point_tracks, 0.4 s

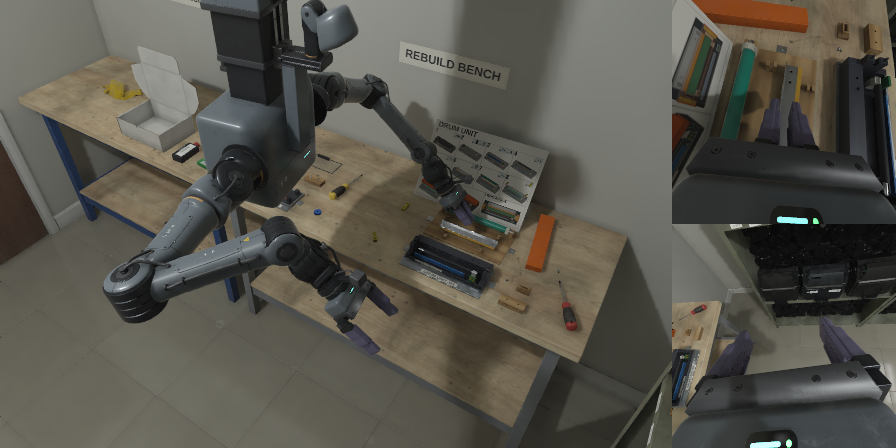R 93 214 1089, 71 68 19, -42 62 -67, 94. L 463 -14 1851, 60 78 17, -56 56 -61, 16. Base. Camera 1316, -2 -74 -67
0: (339.0, 289.0, 1.067)
1: (389.9, 307.3, 1.127)
2: (369.9, 348.9, 1.051)
10: (448.4, 191.7, 1.830)
11: (465.6, 221.7, 1.840)
12: (469.8, 216.1, 1.862)
base: (0.000, 0.000, 0.000)

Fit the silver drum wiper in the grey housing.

0: (339.0, 289.1, 1.067)
1: (390.0, 307.4, 1.127)
2: (370.0, 349.0, 1.051)
10: (448.3, 194.3, 1.840)
11: (465.5, 224.2, 1.850)
12: (469.7, 218.5, 1.872)
